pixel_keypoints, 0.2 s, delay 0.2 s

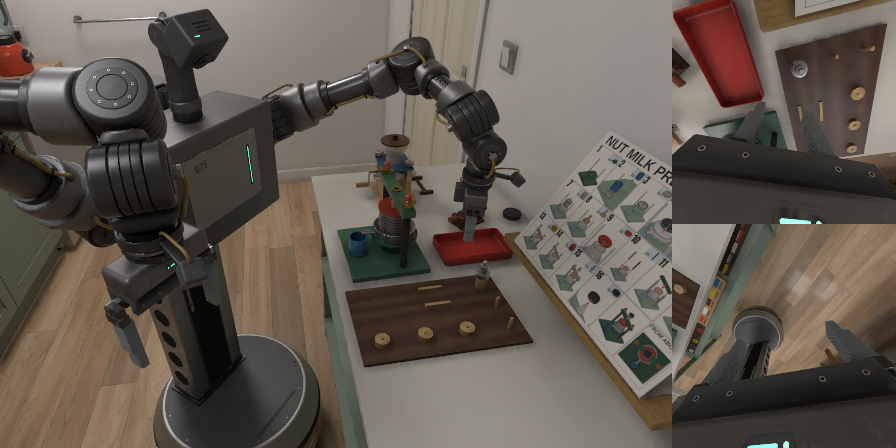R -199 126 573, 2 83 56, -53 49 -70, 110. L 310 12 1055, 2 83 56, -28 55 -79, 51. Base. Camera 768, -2 -83 -56

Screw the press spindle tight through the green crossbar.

R320535500 L655468498654547498638521499 B500500500
